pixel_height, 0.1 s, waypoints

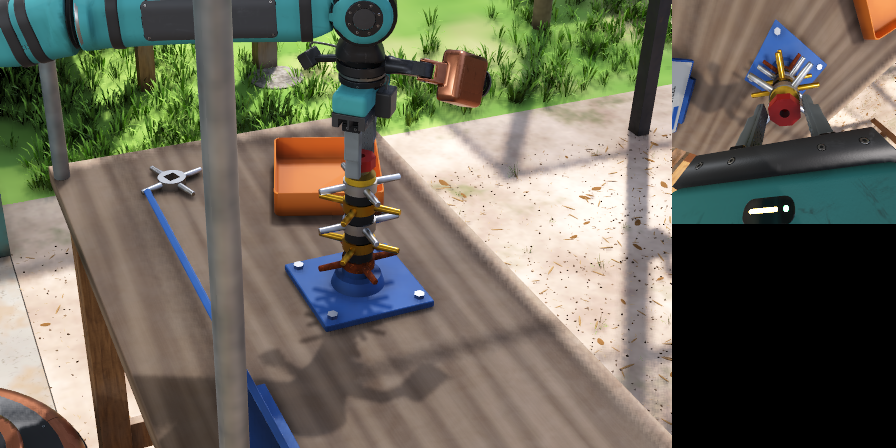R 40 735 1371, 0 100 0, 33 0 94, 49. Camera 951, 0 52 85, 100 -1 0

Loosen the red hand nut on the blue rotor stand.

R360159217500623500500
